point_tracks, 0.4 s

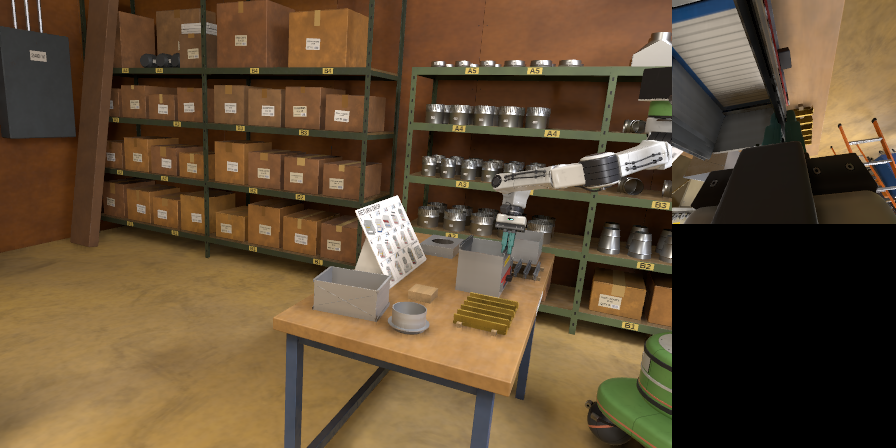R 594 93 1701, -19 98 -9, 89 13 -45, 9. Base. Camera 604, 4 -97 -22
0: (511.1, 215.9, 1.711)
1: (501.3, 248.9, 1.707)
2: (509.9, 250.2, 1.694)
base: (0.000, 0.000, 0.000)

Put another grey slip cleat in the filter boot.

0: (511.0, 216.0, 1.711)
1: (499.1, 248.7, 1.710)
2: (512.0, 250.7, 1.691)
